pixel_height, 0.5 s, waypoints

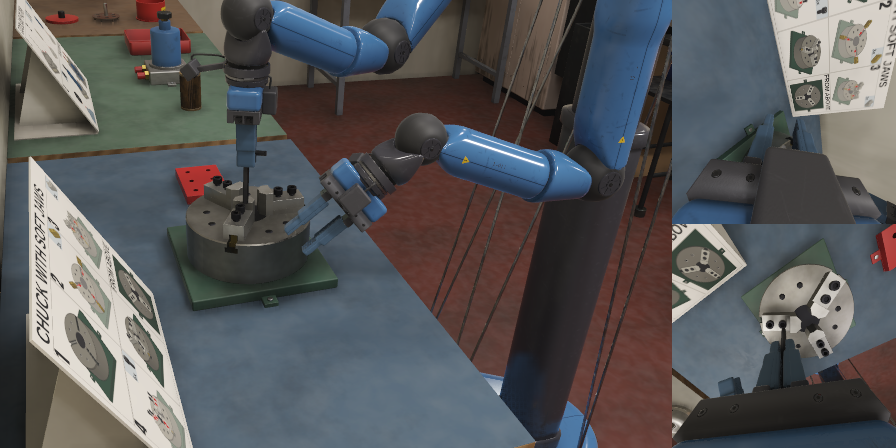R -114 458 1025, 0 100 0, 0 0 100, 7. L -19 519 889, -74 64 -23, -67 -72 17, 30. Base. Camera 685, 3 49 87, 100 -6 0

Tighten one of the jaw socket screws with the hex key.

R240158223500521500493 L300235166 B500500500
